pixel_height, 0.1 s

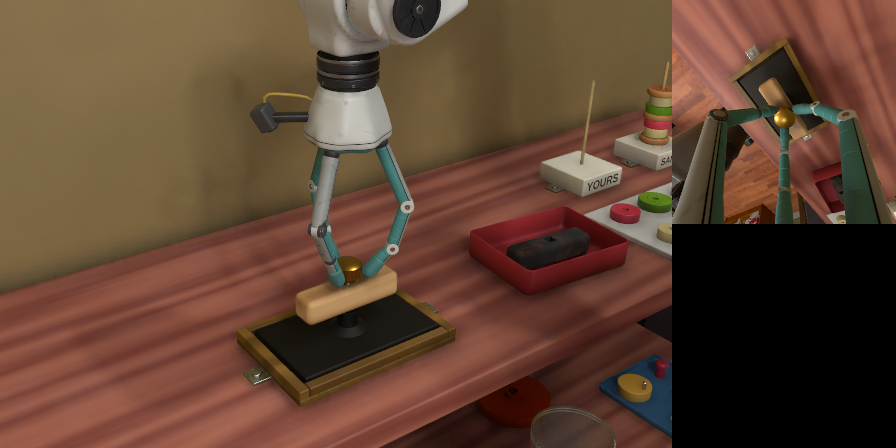R 10 431 752, 0 100 0, 47 0 88, 29, tips 0 -19 199, 19 11 199, -18 12 199. Camera 526, 0 45 89, 100 0 0

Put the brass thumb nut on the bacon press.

R346268094500501500503t500498500i501501500m498501500
